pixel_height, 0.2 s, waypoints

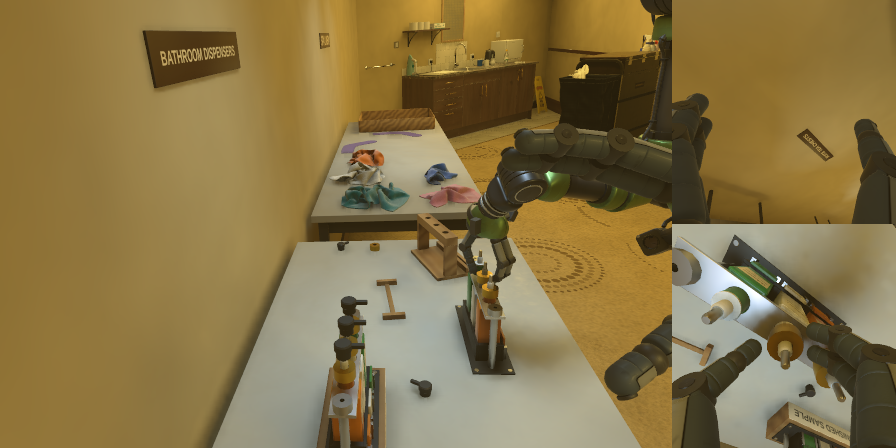R 287 487 888, 0 100 0, 58 -1 -81, 40, tips 0 -29 145, 12 28 147, -12 28 146. L 139 132 259, -98 8 -19, 19 73 -66, 126, tips 0 75 145, 12 -74 147, -12 -74 147. Base. Camera 653, -2 37 93, 100 7 0

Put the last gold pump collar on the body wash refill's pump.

R485249218500500500506t500497500i500504500m500503500 L576250521500500500500 B500500500
